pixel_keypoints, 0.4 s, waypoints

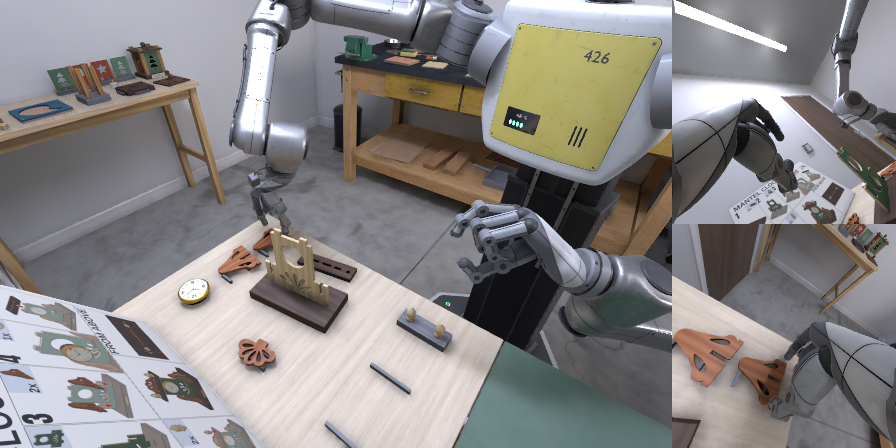R -149 4 816, 15 87 46, -68 -25 69, 43, tips 12 10 131, 16 92 132, 6 47 80, -11 43 71. L 168 34 473, -94 23 25, 32 87 38, 20, tips 16 -25 123, 17 -76 124, 7 -47 80, -11 -44 71. Base. Camera 539, -2 -79 -61

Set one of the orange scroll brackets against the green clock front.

R427440508447515505431503510t500500500m500500500r500500501 L713506499t500500500i500499500m500500500r500501500 B500500500
